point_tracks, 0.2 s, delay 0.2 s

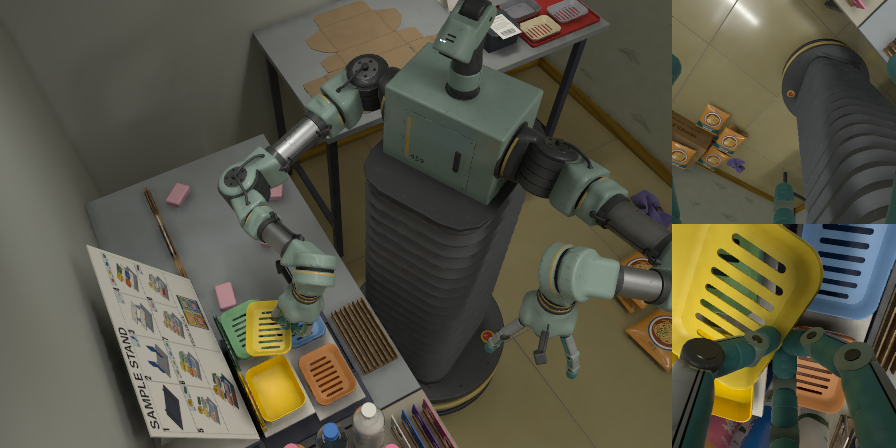R -95 220 1349, -23 57 79, 97 9 22, 0, tips 0 -11 147, 6 4 146, -5 4 146. L 358 207 1113, 5 58 82, -99 15 -5, 142, tips 0 82 147, 71 -41 147, -71 -41 147. Base. Camera 1419, -4 -58 -82
0: (302.1, 298.1, 1.254)
1: (287.0, 323.8, 1.347)
2: (296.1, 324.3, 1.352)
3: (0.000, -0.011, 0.147)
4: (0.006, 0.004, 0.146)
5: (-0.005, 0.004, 0.146)
10: (549.9, 307.0, 1.015)
11: (490.2, 345.5, 1.109)
12: (577.6, 330.7, 1.117)
13: (0.000, 0.082, 0.147)
14: (0.071, -0.041, 0.147)
15: (-0.071, -0.041, 0.147)
base: (0.000, 0.000, 0.000)

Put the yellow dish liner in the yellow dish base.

0: (306.1, 334.2, 1.223)
1: (289.8, 365.1, 1.305)
2: (302.0, 361.5, 1.317)
3: (0.000, 0.006, 0.137)
4: (-0.013, -0.007, 0.132)
5: (0.013, -0.008, 0.131)
10: (549.7, 306.8, 1.015)
11: (490.1, 345.4, 1.109)
12: (577.5, 330.6, 1.117)
